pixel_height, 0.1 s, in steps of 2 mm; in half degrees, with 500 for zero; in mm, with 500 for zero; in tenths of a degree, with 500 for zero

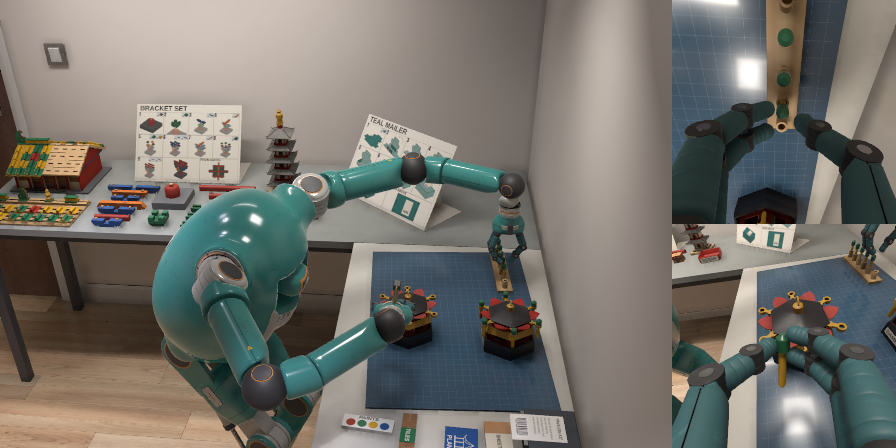R 109 1081 1466, 13 44 89, 98 6 -17, 7, tips 0 -14 145, 12 10 145, -12 8 147. L 453 1163 1801, 1 100 0, 100 -1 -8, 17, tips 0 18 146, 12 -17 146, -12 -17 146. Base. Camera 2008, -2 50 87, 100 3 0

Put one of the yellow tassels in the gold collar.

R399304462519496496493t500506498i500498499m500494498 Lt500500500i500500500m500500500 B500500500
